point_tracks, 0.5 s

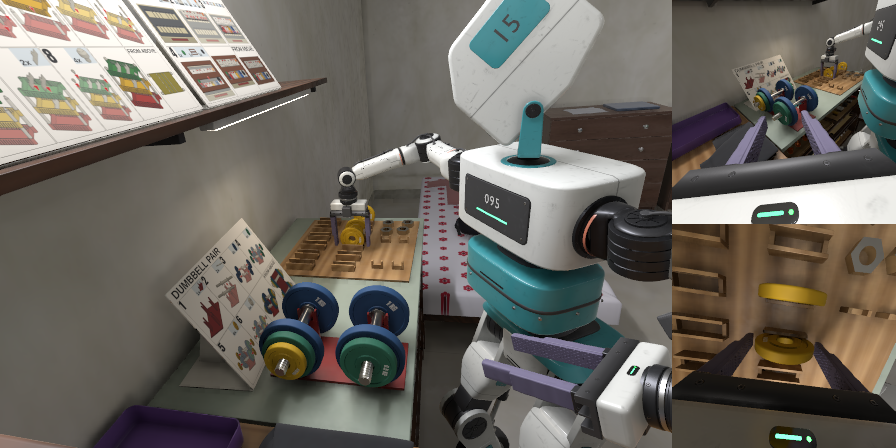R 63 69 1474, 10 91 40, 96 2 -28, 112. L 242 186 547, -56 4 83, 78 -32 54, 64. Base. Camera 695, -10 -91 -40
0: (348.8, 212.0, 1.426)
1: (334.8, 240.7, 1.492)
2: (368.6, 241.8, 1.455)
10: (603.2, 380.8, 0.447)
11: (522.2, 340.7, 0.569)
12: (490.0, 370.8, 0.524)
base: (0.000, 0.000, 0.000)

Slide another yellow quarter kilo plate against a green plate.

0: (348.8, 212.0, 1.426)
1: (338.9, 240.8, 1.487)
2: (364.3, 241.7, 1.460)
10: (603.3, 380.8, 0.447)
11: (522.3, 340.7, 0.569)
12: (490.0, 370.8, 0.524)
